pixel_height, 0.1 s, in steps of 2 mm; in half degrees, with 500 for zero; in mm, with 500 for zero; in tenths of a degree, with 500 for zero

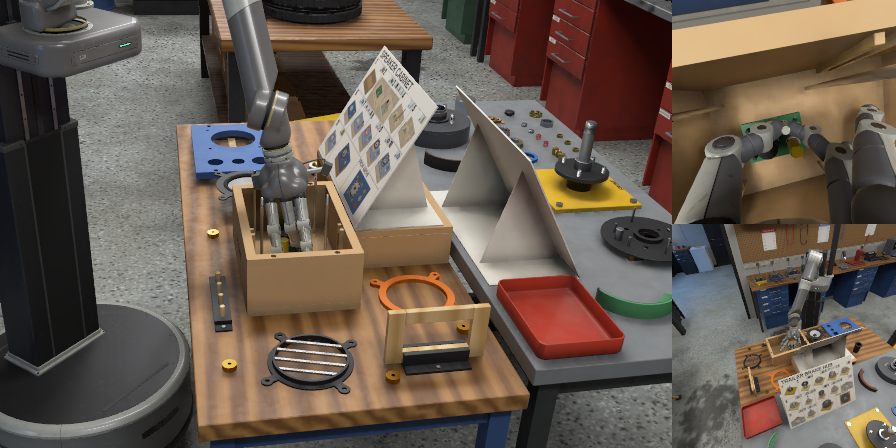R -41 838 1514, 24 96 -10, -6 -9 -99, 4, tips 0 -13 174, 30 104 173, 0 14 177, -30 95 176. Base. Camera 1694, 2 47 88, 100 -5 0

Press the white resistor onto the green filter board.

R297236428500500500496t500499500i500501500m500500501r500501500 B500500500
